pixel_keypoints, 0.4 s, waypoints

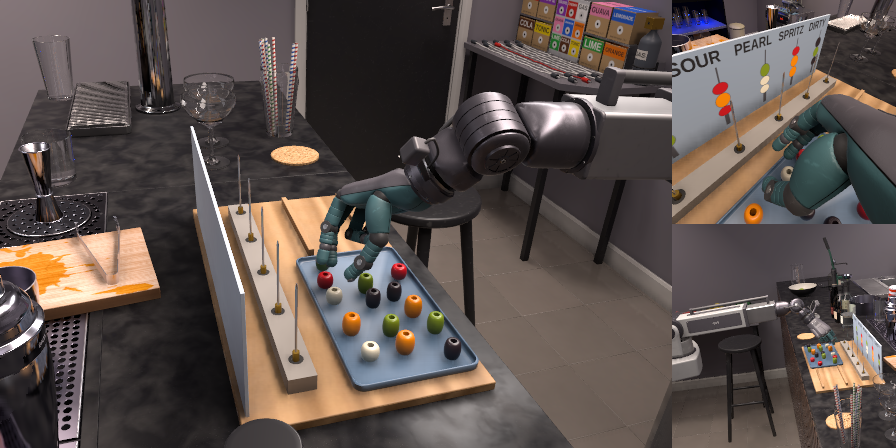R 4 45 728, -40 91 9, -64 -34 69, 29, tips 15 24 122, 24 67 123, 6 67 123, -9 31 78, -18 32 70. Base. Camera 471, 4 -88 -47

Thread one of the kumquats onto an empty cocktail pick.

R549443440528600465505575463t500503500i500501500m500501500r500500499l501500501 B500500500
